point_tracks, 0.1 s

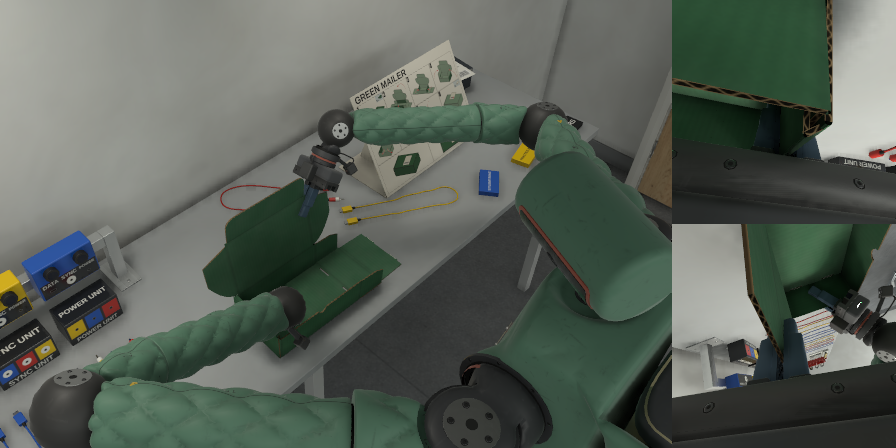R -80 -31 1589, -39 91 16, 68 40 -61, 3. L -181 235 1548, -37 31 88, -73 48 -48, 8. Base. Camera 1296, 0 -71 -71
0: (320.8, 162.8, 1.569)
1: (298.0, 208.0, 1.596)
2: (304.2, 211.8, 1.582)
10: (271.0, 315.5, 1.443)
11: (251.0, 329.0, 1.541)
12: (260.8, 322.1, 1.555)
base: (0.000, 0.000, 0.000)

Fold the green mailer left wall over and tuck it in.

0: (320.5, 165.8, 1.574)
1: (298.7, 211.3, 1.599)
2: (304.2, 214.6, 1.587)
10: (270.9, 315.7, 1.443)
11: (252.2, 328.0, 1.543)
12: (259.2, 323.0, 1.553)
